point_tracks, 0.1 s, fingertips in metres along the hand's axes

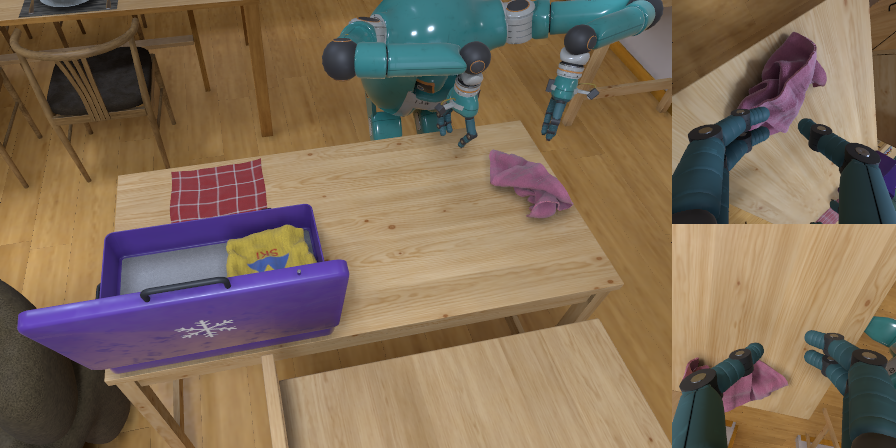R 309 -231 1359, -1 61 79, -54 -67 51, 42, tips 0 -30 145, 12 29 147, -12 29 147. L 566 -243 1376, -13 88 45, -32 39 -86, 29, tips 0 23 145, 12 -23 146, -12 -23 146. Base. Camera 1097, 1 -61 -79
0: (462.9, 97.9, 1.264)
1: (461.2, 141.8, 1.343)
2: (445.5, 127.9, 1.375)
3 thumb: (0.000, -0.030, 0.145)
4 index: (0.012, 0.029, 0.147)
5 middle: (-0.012, 0.029, 0.147)
10: (563.7, 85.9, 1.322)
11: (548.9, 133.5, 1.355)
12: (548.4, 129.1, 1.397)
13 thumb: (0.000, 0.023, 0.145)
14 index: (0.012, -0.023, 0.146)
15 middle: (-0.012, -0.023, 0.146)
base: (0.000, 0.000, 0.000)

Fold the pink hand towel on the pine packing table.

0: (465.1, 97.0, 1.273)
1: (464.0, 140.4, 1.352)
2: (447.1, 127.3, 1.382)
10: (566.4, 86.6, 1.336)
11: (550.0, 133.2, 1.360)
12: (551.0, 130.9, 1.403)
13 thumb: (0.000, 0.024, 0.145)
14 index: (0.012, -0.023, 0.147)
15 middle: (-0.012, -0.023, 0.147)
